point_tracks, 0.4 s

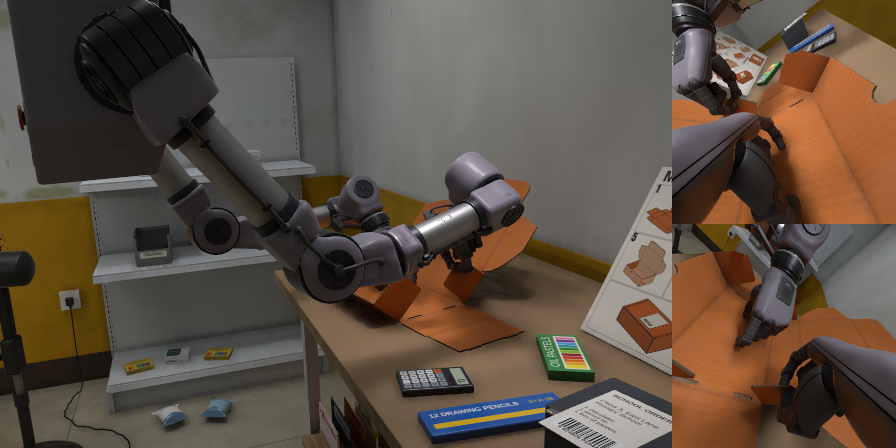R 237 94 1056, 22 95 23, -16 -20 97, 0, tips 13 41 107, 21 53 109, 5 44 65, -12 42 57, -27 39 52. L 121 145 1146, 5 98 20, -69 -11 72, 40, tips 15 -7 110, 24 -80 112, 5 -44 75, -11 -40 66, -27 -37 60. Base. Camera 387, -5 -98 -21
0: (448.5, 212.6, 1.028)
1: (461.6, 274.1, 1.046)
2: (457.7, 271.1, 1.066)
3: (0.013, 0.041, 0.107)
4: (0.021, 0.053, 0.109)
5: (0.005, 0.044, 0.065)
6: (-0.012, 0.042, 0.057)
7: (-0.027, 0.039, 0.052)
10: (391.6, 236.6, 1.122)
11: (382.8, 290.4, 1.168)
12: (404.9, 296.2, 1.124)
13: (0.015, -0.007, 0.110)
14: (0.024, -0.080, 0.112)
15: (0.005, -0.044, 0.075)
16: (-0.011, -0.040, 0.066)
17: (-0.027, -0.037, 0.060)
base: (0.000, 0.000, 0.000)

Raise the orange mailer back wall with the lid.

0: (433.5, 225.2, 1.015)
1: (446.5, 287.5, 1.033)
2: (442.8, 284.3, 1.052)
3: (0.017, 0.050, 0.102)
4: (0.020, 0.043, 0.102)
5: (0.005, 0.044, 0.063)
6: (-0.012, 0.043, 0.056)
10: (389.2, 243.2, 1.124)
11: (379.0, 296.2, 1.172)
12: (403.2, 303.0, 1.125)
13: (0.014, -0.004, 0.110)
14: (0.024, -0.085, 0.114)
15: (0.005, -0.043, 0.075)
16: (-0.011, -0.040, 0.065)
17: (-0.027, -0.038, 0.060)
